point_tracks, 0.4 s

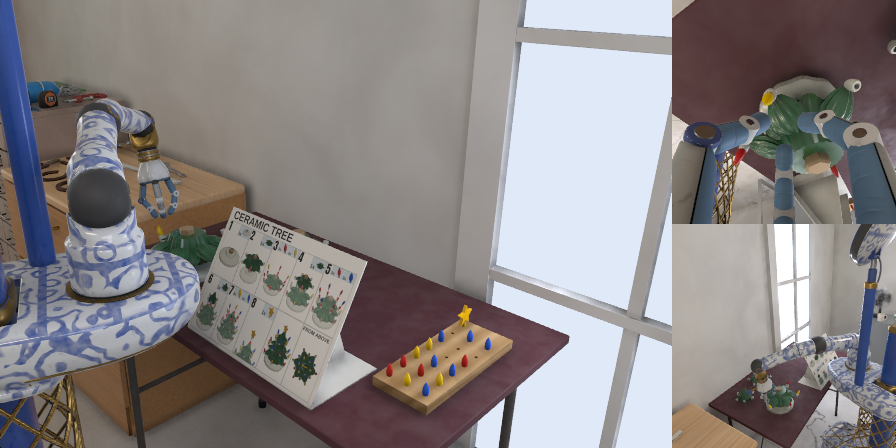R -490 -34 1773, 18 96 21, 96 -13 -26, 30, tips 0 -23 146, 20 12 146, -20 12 146. Base. Camera 1514, 1 -93 -37
0: (151.3, 169.6, 1.748)
1: (153.8, 212.3, 1.780)
2: (169.5, 210.0, 1.767)
3: (0.000, -0.023, 0.146)
4: (0.020, 0.012, 0.146)
5: (-0.020, 0.012, 0.146)
base: (0.000, 0.000, 0.000)

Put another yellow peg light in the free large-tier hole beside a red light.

0: (174.1, 164.0, 1.693)
1: (176.0, 208.1, 1.726)
2: (192.5, 205.8, 1.714)
5: (-0.019, 0.011, 0.146)
